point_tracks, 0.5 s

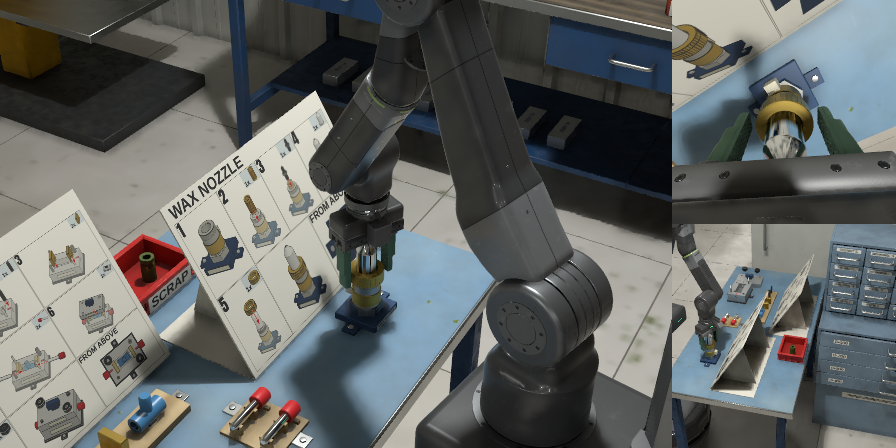R 48 75 1601, 1 82 58, 84 -32 44, 70. Base. Camera 1083, -1 -81 -58
0: (365.8, 207.9, 1.532)
1: (341.7, 279.4, 1.581)
2: (387.9, 260.1, 1.621)
base: (0.000, 0.000, 0.000)

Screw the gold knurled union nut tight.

0: (366.3, 208.3, 1.531)
1: (352.8, 275.3, 1.590)
2: (378.4, 264.5, 1.612)
